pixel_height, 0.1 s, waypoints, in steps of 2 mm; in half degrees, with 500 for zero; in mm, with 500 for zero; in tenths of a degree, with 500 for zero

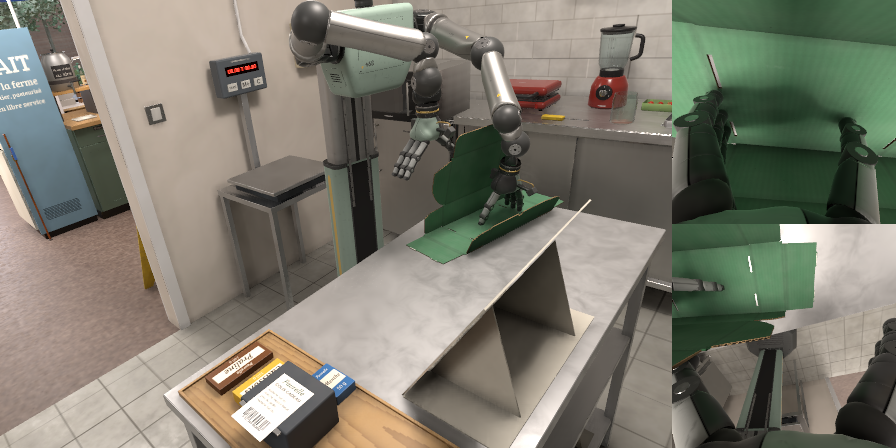R 210 437 1181, 1 100 0, -82 0 -57, 126, tips 0 -101 125, 23 102 129, 0 103 129, -23 102 129. L 439 636 1271, -9 98 19, -83 3 -56, 126, tips 0 76 145, 23 -75 146, 0 -74 147, -23 -74 147. Base. Camera 1516, -5 44 90, 99 11 0

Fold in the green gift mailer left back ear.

R411165536500501499499t500497497i500500500m500500500r500500500 L497213436499502503491t500494503i500520506m500500500r500500500 B500500500
